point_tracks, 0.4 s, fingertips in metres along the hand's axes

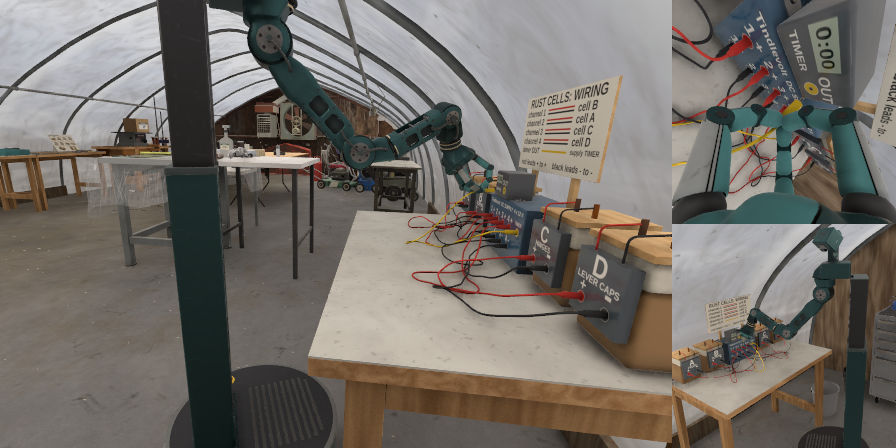R 427 -96 967, 61 79 -10, 23 -29 -93, 1, tips 0 -10 137, 5 3 134, -9 5 138. Base. Camera 327, 2 -97 -25
0: (456.4, 157.7, 0.979)
1: (480.8, 191.2, 0.977)
2: (485.5, 188.4, 0.957)
3 thumb: (0.000, -0.010, 0.137)
4 index: (0.005, 0.003, 0.134)
5 middle: (-0.009, 0.005, 0.138)
base: (0.000, 0.000, 0.000)

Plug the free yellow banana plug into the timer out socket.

0: (457.2, 158.0, 0.978)
1: (481.8, 191.4, 0.976)
2: (486.2, 188.8, 0.957)
3 thumb: (0.000, -0.003, 0.132)
4 index: (0.001, 0.001, 0.131)
5 middle: (0.001, -0.001, 0.130)
